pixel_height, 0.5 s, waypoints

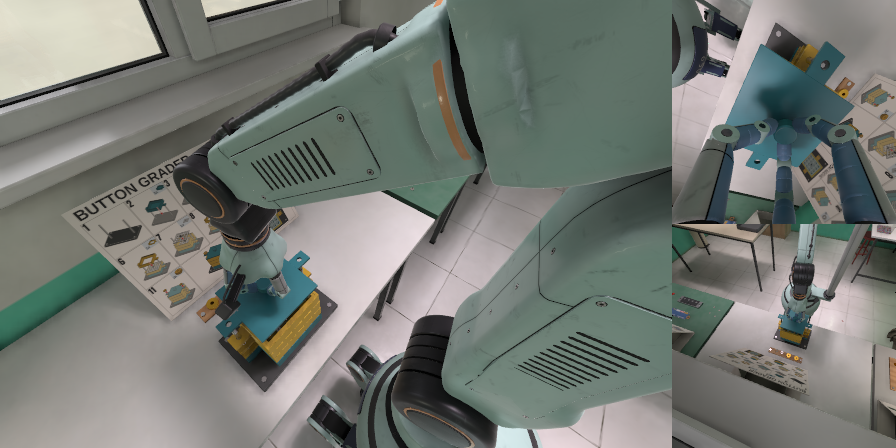R -125 433 229, -6 100 4, -78 -7 63, 19, tips 0 -16 145, 16 10 146, -15 9 145. Base. Camera 631, 0 77 64, 100 0 0

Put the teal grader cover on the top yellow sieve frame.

R265285191499498500501t500529482i465479471m534480472 B500500500
